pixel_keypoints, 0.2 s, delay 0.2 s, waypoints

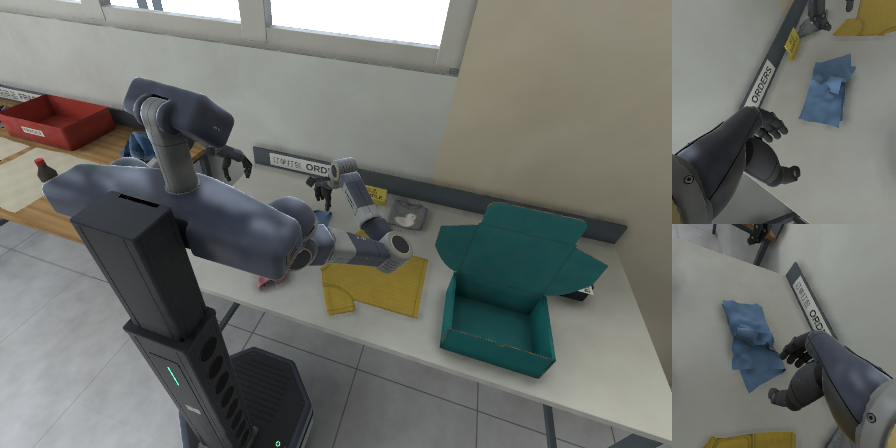R -46 -79 1267, -4 75 66, -43 -61 66, 50, tips 15 15 124, 21 79 125, 4 79 125, -12 80 122, -28 82 109. L -382 -186 1343, -3 75 66, -90 26 -34, 55, tips 15 -12 125, 21 -82 126, 4 -82 126, -13 -83 121, -27 -84 109. Base. Camera 923, 4 -75 -66

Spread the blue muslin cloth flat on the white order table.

R487425505489472507484459502t500505500i500495500m500495500r500495500l500497500 L400386503396430504412424501t500496500i500504500m500505500r500504500l500507500 B501500500
